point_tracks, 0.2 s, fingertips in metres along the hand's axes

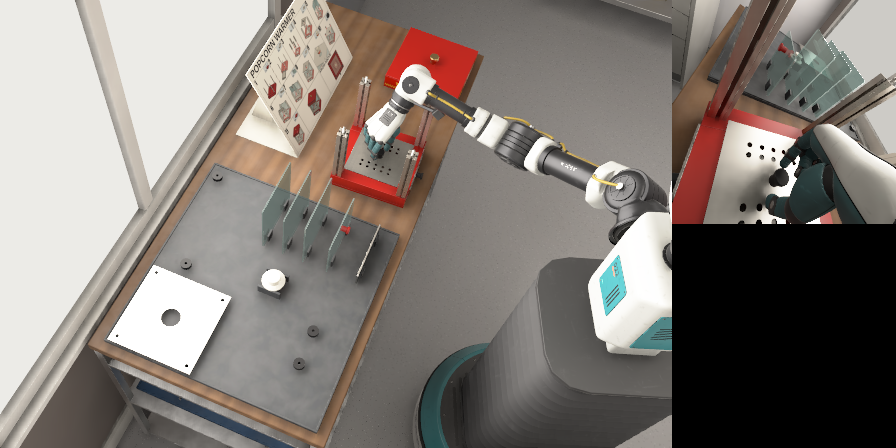R 121 -196 1898, -11 54 84, -70 56 -45, 22, tips 15 20 125, 15 70 125, 7 43 74, -10 40 66, -22 40 59. Base. Camera 1583, 8 -51 -86
0: (387.1, 121.8, 1.797)
1: (384.7, 147.0, 1.907)
2: (374.5, 154.8, 1.888)
3 thumb: (0.015, 0.020, 0.125)
4 index: (0.015, 0.070, 0.125)
5 middle: (0.007, 0.043, 0.074)
6 ring: (-0.010, 0.040, 0.066)
7 little: (-0.022, 0.040, 0.059)
base: (0.000, 0.000, 0.000)

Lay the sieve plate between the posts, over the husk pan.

0: (388.3, 116.8, 1.781)
1: (385.4, 142.7, 1.890)
2: (375.7, 150.1, 1.872)
3 thumb: (0.015, 0.022, 0.125)
5 middle: (0.007, 0.043, 0.073)
6 ring: (-0.010, 0.041, 0.065)
